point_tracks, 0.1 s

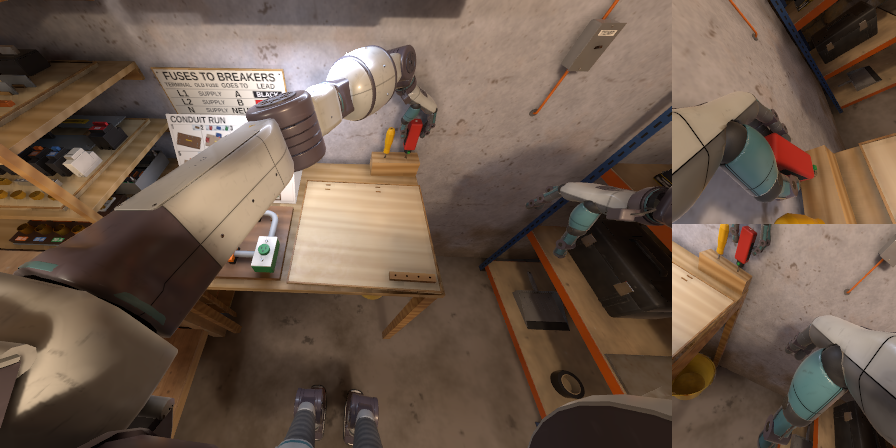R 526 5 558, 0 58 81, 9 -81 58, 119, tips 21 -14 152, 30 130 154, 6 130 155. L 285 -338 826, -2 50 87, -98 17 -12, 49, tips 22 -23 154, 34 -92 155, 9 -92 155. Base. Head 6 54. Camera 1518, 0 -58 -81
0: (591.1, 191.3, 0.460)
1: (560.0, 249.4, 0.518)
2: (534.4, 203.6, 0.598)
3: (0.021, -0.014, 0.152)
4: (0.030, 0.130, 0.154)
5: (0.006, 0.130, 0.155)
10: (424.1, 99.7, 0.723)
11: (403.5, 132.6, 0.822)
12: (420.9, 130.3, 0.831)
13: (0.022, -0.023, 0.154)
14: (0.034, -0.092, 0.155)
15: (0.009, -0.092, 0.155)
base: (0.000, 0.000, 0.000)
head: (0.099, 0.950)

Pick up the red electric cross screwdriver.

10: (424.0, 99.6, 0.723)
11: (404.4, 132.4, 0.823)
12: (419.9, 130.4, 0.830)
13: (0.022, -0.027, 0.154)
14: (0.034, -0.087, 0.155)
15: (0.009, -0.089, 0.154)
head: (0.102, 0.949)
